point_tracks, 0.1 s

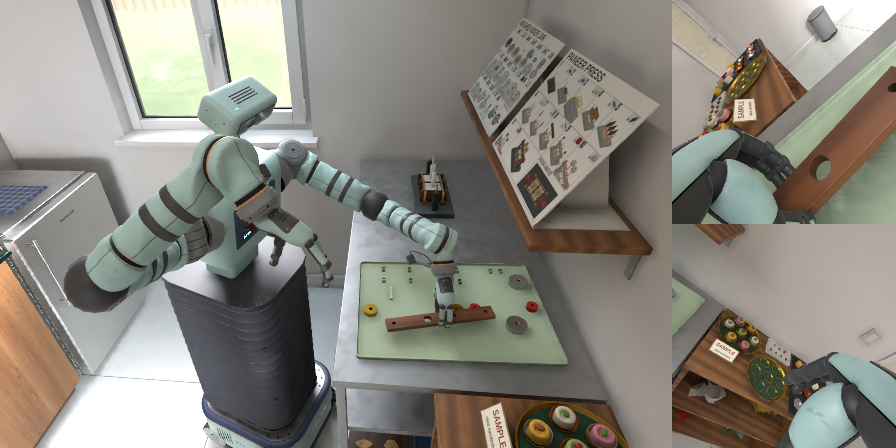R -58 72 669, 4 82 57, 90 23 -38, 81, tips 13 -10 103, 18 89 104, 3 90 105. L 272 242 1083, 5 82 57, -9 -56 82, 30, tips 13 -17 104, 20 -60 105, 6 -60 105. Base. Camera 874, -4 -82 -57
0: (291.8, 204.9, 0.601)
1: (272.8, 259.9, 0.689)
2: (326.9, 276.7, 0.650)
3: (0.013, -0.010, 0.103)
4: (0.018, 0.089, 0.104)
5: (0.003, 0.090, 0.105)
10: (444.4, 282.0, 1.015)
11: (436.9, 309.2, 1.103)
12: (442.6, 323.6, 1.062)
13: (0.013, -0.017, 0.104)
14: (0.020, -0.060, 0.105)
15: (0.006, -0.060, 0.105)
base: (0.000, 0.000, 0.000)

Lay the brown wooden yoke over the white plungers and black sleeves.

0: (292.0, 204.1, 0.602)
1: (272.8, 259.2, 0.689)
2: (326.9, 276.0, 0.651)
10: (444.6, 261.7, 1.036)
11: (437.3, 291.9, 1.119)
12: (442.5, 301.2, 1.090)
13: (0.016, -0.044, 0.095)
14: (0.018, -0.046, 0.101)
15: (0.005, -0.046, 0.100)
